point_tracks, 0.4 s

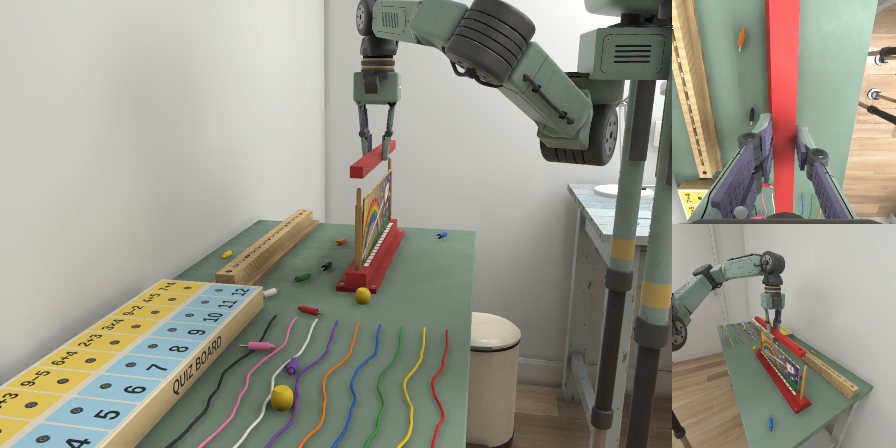R 78 -142 1261, 0 97 23, 98 5 -21, 21. Base. Camera 1145, 0 -97 -23
0: (376.4, 86.1, 1.233)
1: (364.8, 149.3, 1.265)
2: (386.0, 149.9, 1.257)
base: (0.000, 0.000, 0.000)

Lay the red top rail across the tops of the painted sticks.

0: (377.1, 93.3, 1.267)
1: (370.8, 154.8, 1.298)
2: (380.9, 155.1, 1.294)
